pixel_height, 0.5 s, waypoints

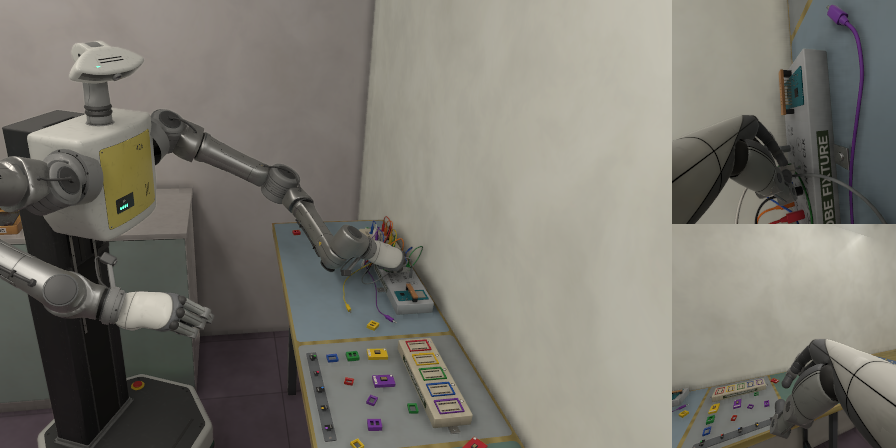R -221 620 860, 57 67 47, 81 -38 -44, 8, tips 17 33 122, 19 68 124, 7 46 80, -11 44 71. L 233 843 1493, 31 62 72, -93 3 38, 0, tips 18 -41 122, 19 -61 123, 7 -49 68, -11 -47 60. Base. Camera 901, 2 42 91, 100 -5 0

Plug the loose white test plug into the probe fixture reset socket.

R200321281500500500499t500500501m500500500r500500500 L395269051500500499500t503478490i504521487m500500500r500500500 B500500500
